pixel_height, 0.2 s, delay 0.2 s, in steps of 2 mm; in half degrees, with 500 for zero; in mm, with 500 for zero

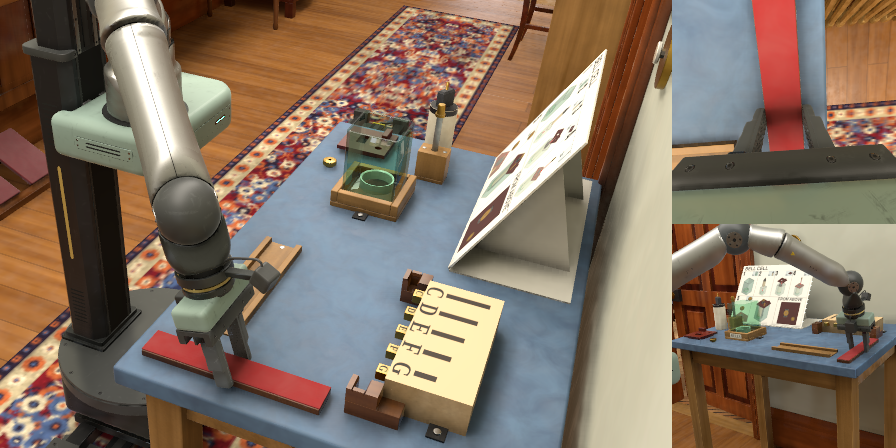R -83 676 701, 24 97 -9, -36 0 -93, 41. Camera 1493, 4 54 84, 100 -7 0

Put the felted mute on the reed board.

R249324439500518500460
